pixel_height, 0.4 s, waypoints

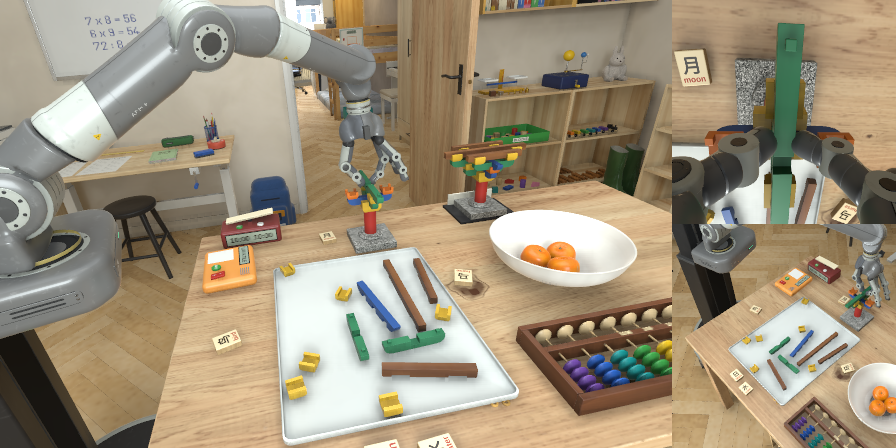R 56 369 993, 7 100 1, 98 -7 19, 10, tips 0 -18 175, 30 96 176, 0 16 177, -30 94 176. Base. Camera 552, -3 45 89, 100 7 0

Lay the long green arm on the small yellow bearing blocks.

R366178180500500500507t500497500i500502499m500504500r500502499 B500500500
